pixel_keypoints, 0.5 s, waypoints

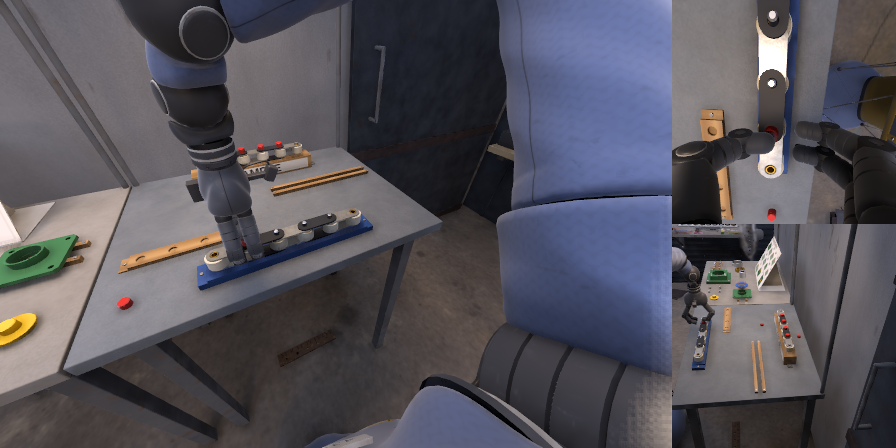R -177 42 442, -2 76 65, 44 59 -68, 21, tips 0 -22 153, 15 22 161, -15 21 160. Base. Camera 385, 0 -77 -64

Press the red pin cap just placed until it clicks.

R388439464406511473410533460t500498507i500499500m500500500 B500500501
